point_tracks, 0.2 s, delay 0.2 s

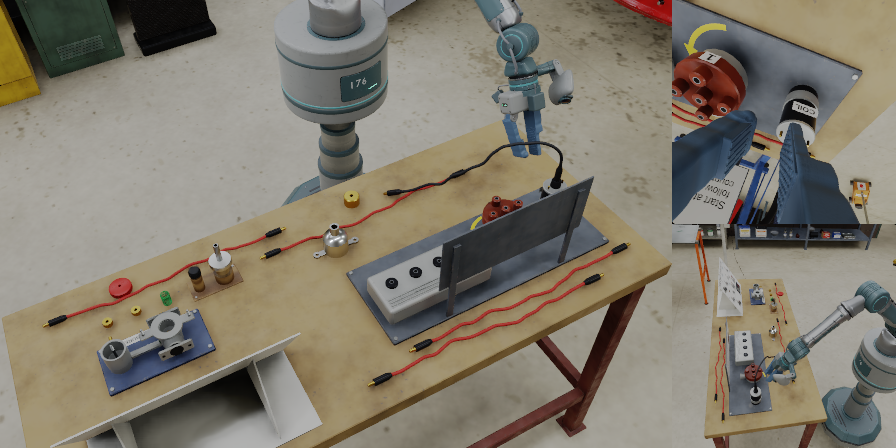R 456 -171 1543, 23 92 33, 88 -34 34, 25. Base. Camera 1212, -6 -68 -73
0: (524.8, 98.6, 1.504)
1: (524.3, 152.2, 1.535)
2: (539.4, 146.3, 1.551)
base: (0.000, 0.000, 0.000)

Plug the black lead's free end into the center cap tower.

0: (494.4, 103.2, 1.512)
1: (483.5, 154.9, 1.556)
2: (495.3, 149.8, 1.582)
